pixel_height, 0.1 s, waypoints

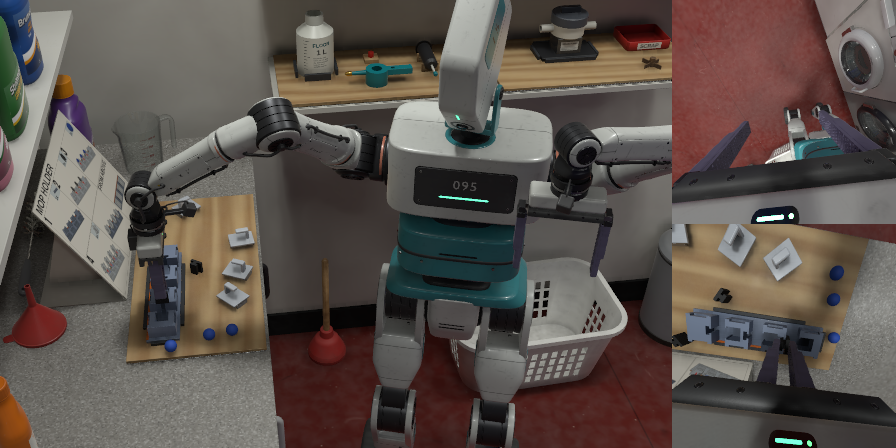R -386 1226 1377, 0 100 0, 13 0 -99, 16. L 394 1030 1220, 0 100 0, -98 0 19, 128. Base. Camera 1312, -1 61 79, 100 1 0

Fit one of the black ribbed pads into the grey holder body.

R159290082500500500484 L554263282 B500500500
